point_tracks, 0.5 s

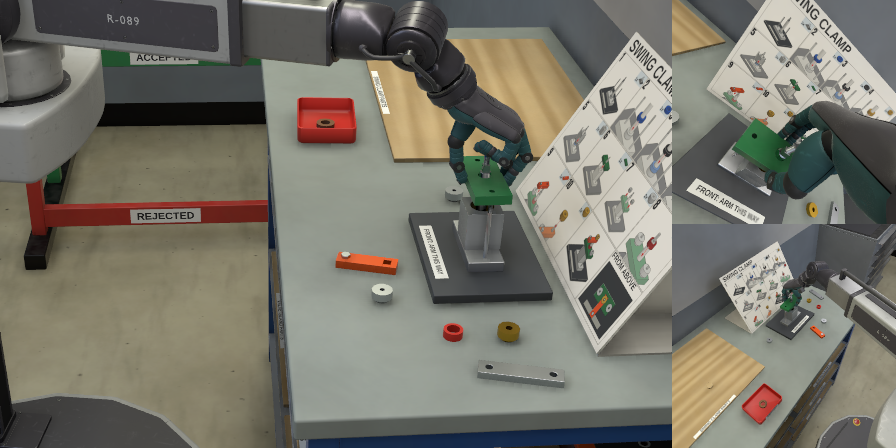R 203 -68 1449, -3 86 51, 100 -2 10, 44, tips 15 15 122, 24 75 123, 6 75 123, -8 28 65, -17 31 57. Camera 1661, 3 -86 -50
0: (495.1, 90.3, 1.388)
1: (462.1, 173.1, 1.446)
2: (509.2, 172.3, 1.452)
3: (0.015, 0.015, 0.122)
4: (0.024, 0.075, 0.123)
5: (0.006, 0.075, 0.123)
6: (-0.008, 0.028, 0.065)
7: (-0.017, 0.031, 0.057)

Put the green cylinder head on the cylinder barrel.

0: (494.8, 99.4, 1.394)
1: (466.9, 181.1, 1.453)
2: (502.8, 180.6, 1.458)
3: (0.017, 0.040, 0.116)
4: (0.023, 0.063, 0.121)
5: (0.006, 0.062, 0.119)
6: (-0.008, 0.028, 0.063)
7: (-0.016, 0.031, 0.058)
